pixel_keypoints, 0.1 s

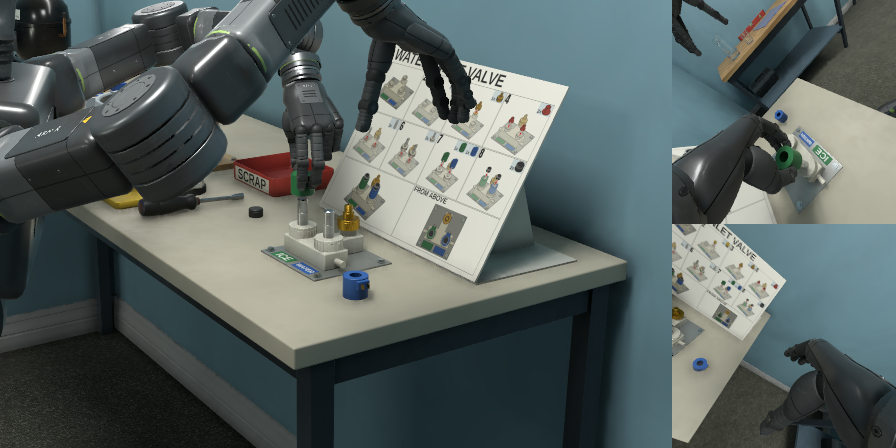R 81 -124 1286, -1 95 31, 85 -16 50, 96, tips 15 -12 123, 21 106 124, 4 106 125, -13 107 122, -28 104 102. L -49 -69 1640, -1 95 31, -31 -30 90, 26, tips 15 -26 124, 24 -68 125, 6 -68 125, -10 -43 56, -22 -42 51. Camera 564, 1 -95 -31

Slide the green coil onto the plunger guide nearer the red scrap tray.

R572181500 L466313501463429497470437505t502485496i499508498m500507497r500501500l500500500
